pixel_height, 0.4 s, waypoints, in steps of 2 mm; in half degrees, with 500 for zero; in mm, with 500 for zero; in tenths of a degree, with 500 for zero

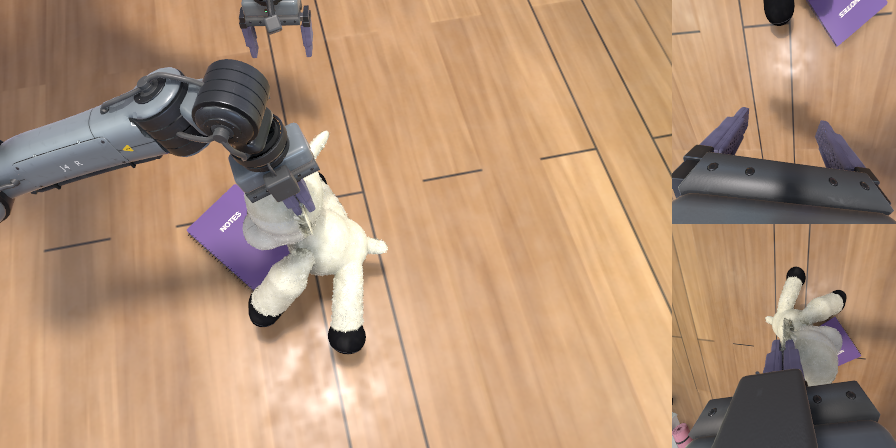R -46 654 305, 30 95 -11, -90 24 -37, 6. L -101 783 688, 7 99 -8, -100 8 4, 94. Base. Camera 1052, 0 92 38, 100 0 0

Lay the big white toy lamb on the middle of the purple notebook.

R301201200501501500499 L281047135500500500500 B413561501
